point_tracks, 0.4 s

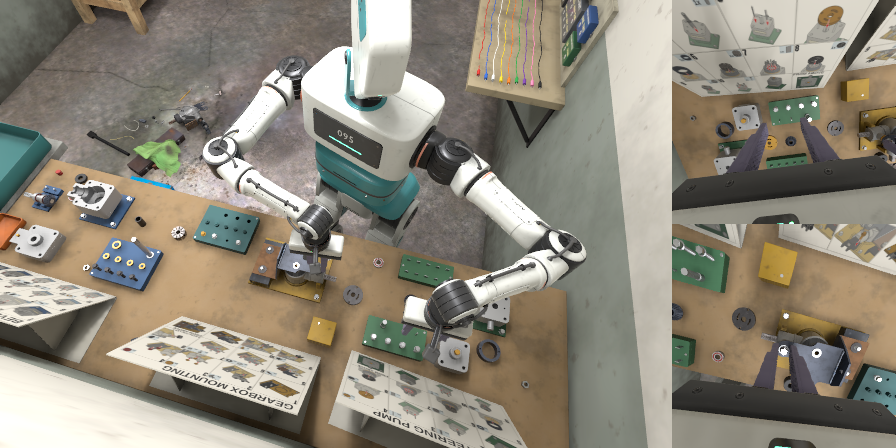R -50 118 1041, -2 47 88, -99 -14 5, 20. L 197 254 864, -2 47 88, -96 -24 11, 60. Base. Camera 1090, 2 -47 -88
0: (316.0, 247.3, 0.935)
1: (324.1, 266.3, 1.040)
2: (310.0, 264.1, 1.042)
10: (433.0, 319.8, 0.759)
11: (403.0, 327.6, 0.869)
12: (437.0, 337.1, 0.860)
base: (0.000, 0.000, 0.000)

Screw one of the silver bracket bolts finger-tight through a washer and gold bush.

0: (316.1, 247.5, 0.935)
1: (322.2, 260.5, 1.047)
2: (312.0, 269.9, 1.033)
10: (432.9, 319.7, 0.759)
11: (402.9, 327.5, 0.869)
12: (437.0, 337.0, 0.860)
